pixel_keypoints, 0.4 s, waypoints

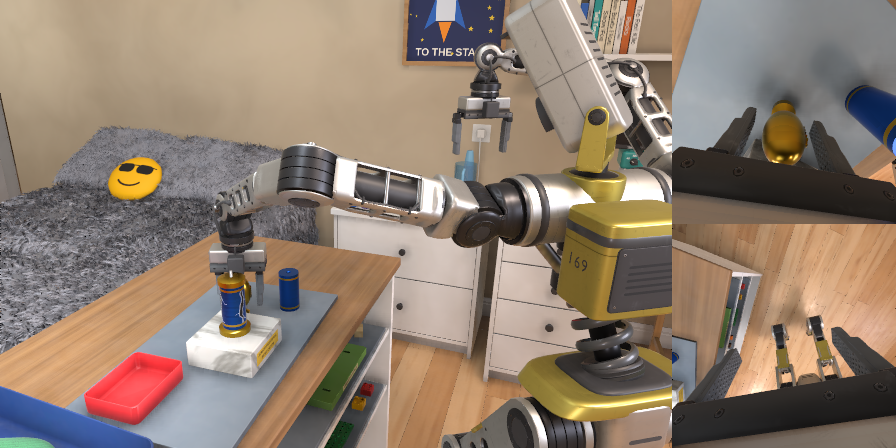R 345 -182 1233, 0 94 34, 98 -7 20, 110. L -200 159 1088, 1 94 34, 100 -2 4, 66. Base. Camera 568, 0 -94 -34

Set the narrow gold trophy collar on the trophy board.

L398492472 B500500500
